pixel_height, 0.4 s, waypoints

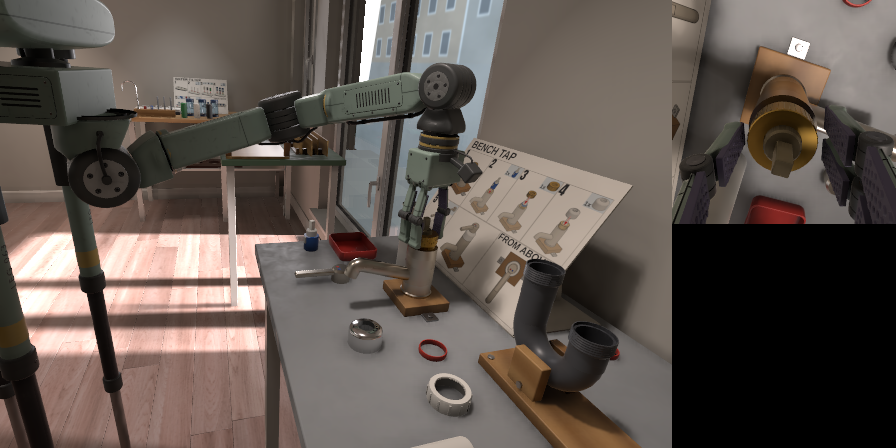R 176 261 652, 0 100 0, -83 0 -56, 58. Base. Camera 402, 2 37 93, 100 -7 0

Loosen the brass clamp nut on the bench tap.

R424231142501603500500 B500500500
